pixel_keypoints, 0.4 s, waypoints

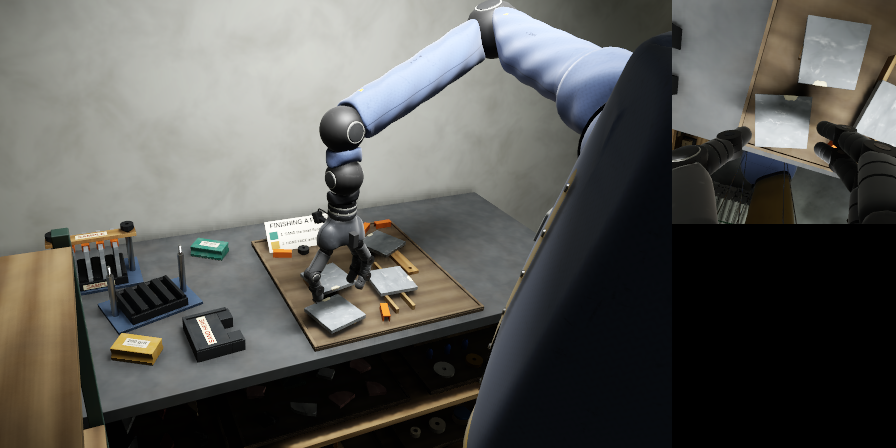R 3 136 1257, -5 88 48, 77 -27 57, 84, tips 0 -54 176, 15 52 178, -15 52 178. Camera 1654, 5 -88 -46

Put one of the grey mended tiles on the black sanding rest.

R500549521479631517516606519t500500500i500501500m500501500
